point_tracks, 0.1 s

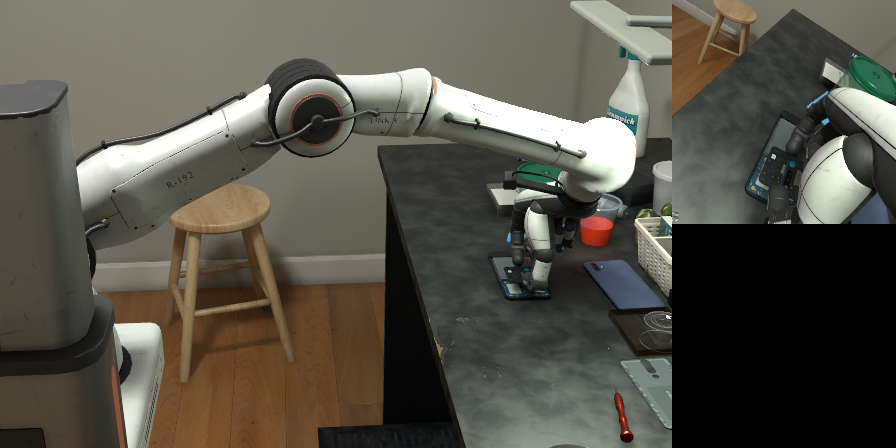R 295 83 1460, -13 90 41, -5 -41 91, 28, tips 23 32 155, 23 100 156, 9 63 91, -15 60 82, -31 59 74. Camera 1464, -1 -91 -42
0: (538.2, 206.3, 1.412)
1: (525.3, 282.8, 1.439)
2: (518.1, 268.6, 1.482)
3: (0.023, 0.032, 0.155)
4: (0.023, 0.100, 0.156)
5: (0.009, 0.063, 0.091)
6: (-0.015, 0.060, 0.082)
7: (-0.031, 0.059, 0.074)

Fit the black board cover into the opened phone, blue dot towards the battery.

0: (535.9, 216.5, 1.411)
1: (521.8, 290.5, 1.445)
2: (517.0, 280.6, 1.475)
3: (0.024, 0.036, 0.153)
4: (0.024, 0.096, 0.155)
6: (-0.014, 0.059, 0.082)
7: (-0.030, 0.058, 0.075)
